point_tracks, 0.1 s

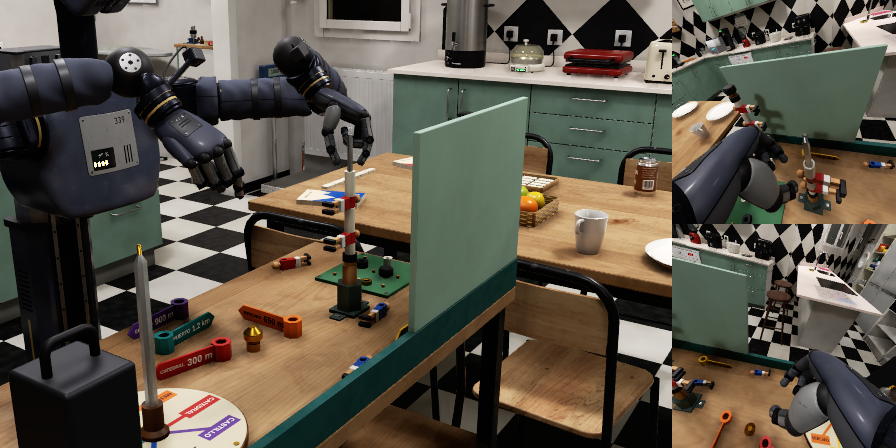R -163 -55 1193, 29 79 54, 70 21 -69, 17, tips 15 25 124, 15 70 125, 6 43 74, -10 40 66, -21 39 59. L 23 -119 1423, 0 99 -10, -100 0 2, 16, tips 15 -26 124, 15 -69 125, 6 -43 73, -10 -40 65, -22 -40 58. Base. Camera 600, 0 -95 -30
0: (196.5, 118.8, 1.128)
1: (220.1, 184.5, 1.206)
2: (234.8, 189.0, 1.181)
3: (0.015, 0.025, 0.124)
4: (0.015, 0.070, 0.125)
5: (0.006, 0.043, 0.074)
6: (-0.010, 0.040, 0.066)
7: (-0.021, 0.039, 0.059)
10: (347.9, 92.4, 1.436)
11: (338.0, 157.3, 1.424)
12: (357.6, 157.3, 1.423)
13: (0.015, -0.026, 0.124)
14: (0.015, -0.069, 0.125)
15: (0.006, -0.043, 0.073)
16: (-0.010, -0.040, 0.065)
17: (-0.022, -0.040, 0.058)
base: (0.000, 0.000, 0.000)

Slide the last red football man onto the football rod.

0: (196.7, 118.6, 1.129)
1: (220.3, 184.4, 1.206)
2: (235.0, 188.8, 1.181)
3: (0.015, 0.024, 0.124)
4: (0.015, 0.069, 0.125)
10: (346.0, 98.8, 1.474)
11: (332.5, 161.3, 1.463)
12: (350.5, 162.1, 1.459)
13: (0.015, -0.026, 0.125)
14: (0.015, -0.068, 0.125)
15: (0.006, -0.044, 0.073)
16: (-0.010, -0.040, 0.066)
17: (-0.021, -0.039, 0.059)
